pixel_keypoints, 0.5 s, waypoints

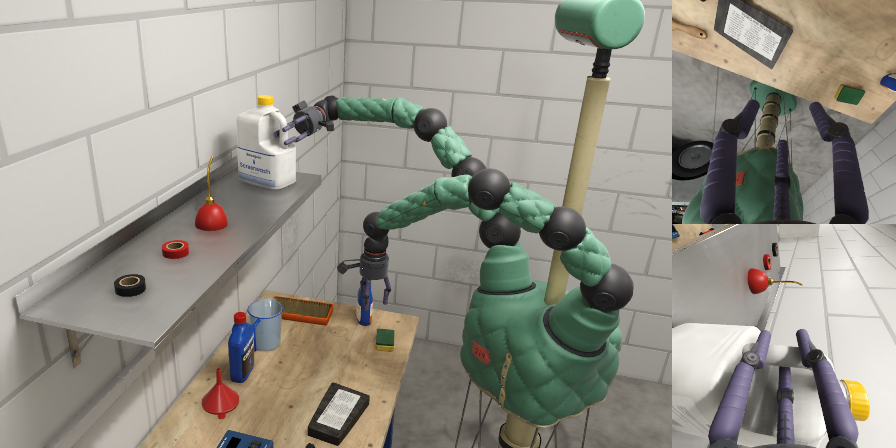R -157 -268 1712, -58 46 -67, 35 -59 -72, 35. L 107 228 1689, -3 92 39, -54 -34 77, 66. Camera 1230, 3 -92 -40

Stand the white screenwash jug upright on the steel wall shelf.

R473351502447374495449368510 L537559500
